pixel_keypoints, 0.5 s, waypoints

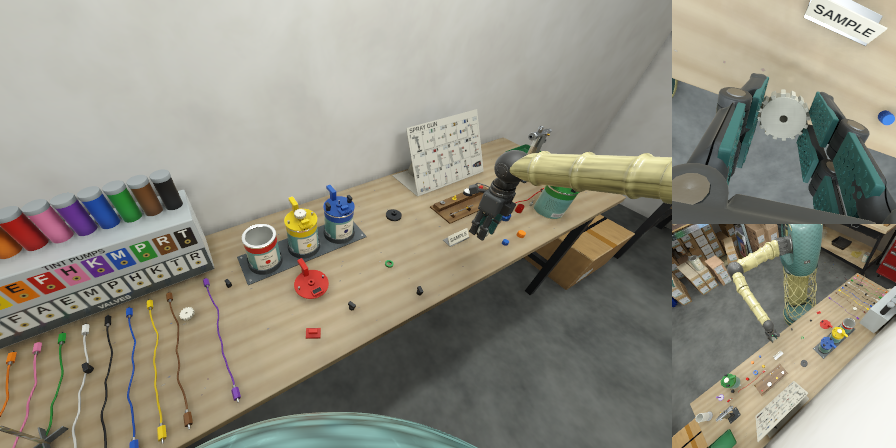R 471 16 939, 0 73 69, 83 -38 40, 37. Base. Camera 817, 0 -73 -68

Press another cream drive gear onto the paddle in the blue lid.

R624421473611472482615468467 B500500500
